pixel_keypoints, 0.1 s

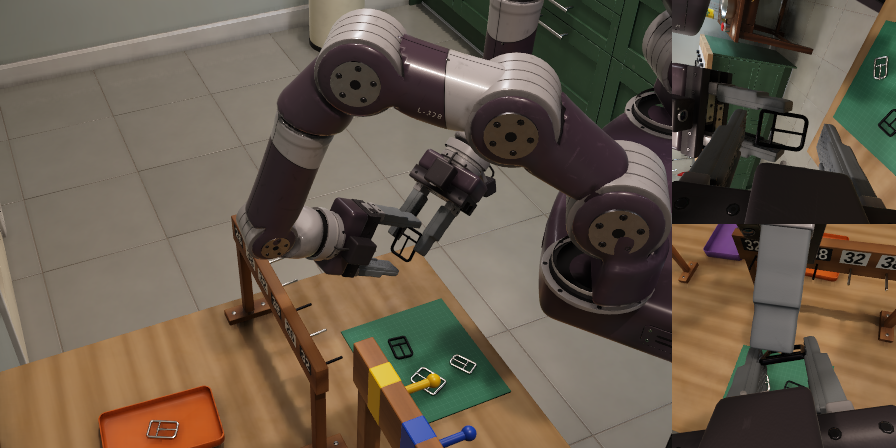R 107 20 1213, -57 82 0, -72 -49 49, 37. L 87 28 1193, 78 11 62, -38 86 33, 68. Base. Camera 1043, 0 -76 -65

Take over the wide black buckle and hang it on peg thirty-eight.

R620416500585531502561507497 L481514487536567487561486487 B500500500
